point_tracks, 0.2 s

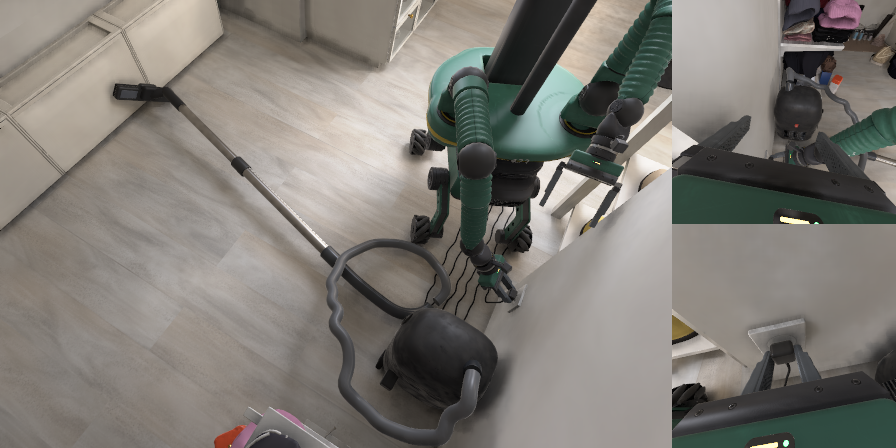R 575 232 1331, 62 65 44, -50 76 -42, 35. L 579 -30 998, -39 90 22, -81 -44 37, 110. Base. Camera 1514, 4 -46 -88
0: (491.6, 271.2, 1.278)
1: (510.3, 286.0, 1.342)
2: (505.1, 299.7, 1.319)
10: (592.4, 166.6, 0.972)
11: (540.8, 200.1, 1.023)
12: (594.5, 222.6, 0.974)
base: (0.000, 0.000, 0.000)

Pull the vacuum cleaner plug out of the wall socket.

0: (484.1, 267.2, 1.282)
1: (501.1, 286.5, 1.339)
2: (499.2, 291.4, 1.331)
10: (592.2, 166.4, 0.972)
11: (540.7, 199.9, 1.023)
12: (594.4, 222.4, 0.974)
base: (0.000, 0.000, -0.001)
